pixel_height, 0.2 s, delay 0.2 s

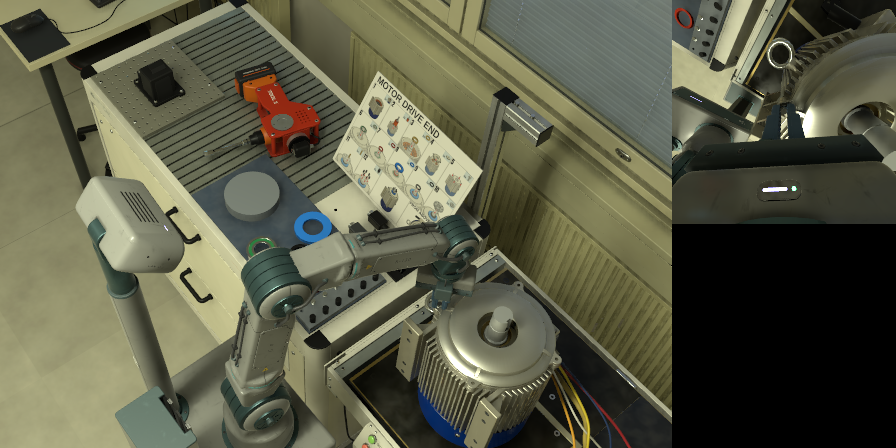R 239 1445 860, 0 100 0, 98 0 -20, 9. Base. Camera 1798, 1 81 59, 100 -2 0

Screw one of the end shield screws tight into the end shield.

R439301352500606500491 B500500500
